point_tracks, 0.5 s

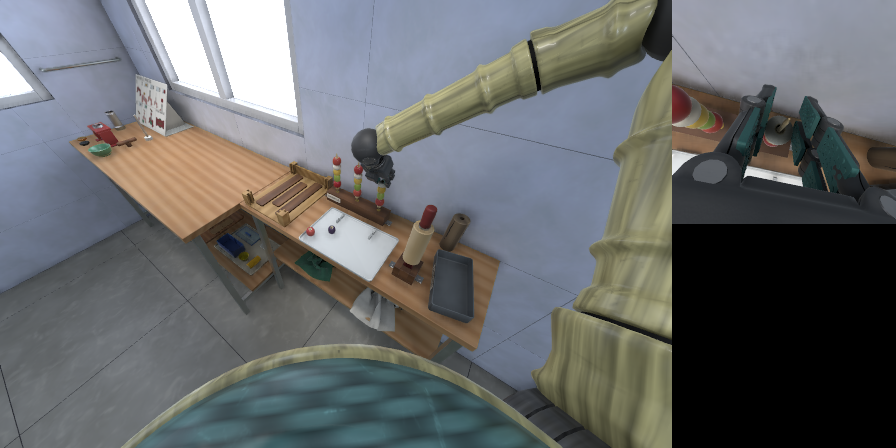R 170 -163 789, 38 16 91, 81 42 -41, 29. Head -6 46. Camera 641, 0 -70 -72
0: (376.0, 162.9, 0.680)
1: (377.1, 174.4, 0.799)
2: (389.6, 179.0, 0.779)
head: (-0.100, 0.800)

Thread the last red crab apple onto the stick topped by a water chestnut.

0: (375.8, 164.1, 0.684)
1: (375.6, 174.8, 0.805)
2: (390.9, 180.6, 0.781)
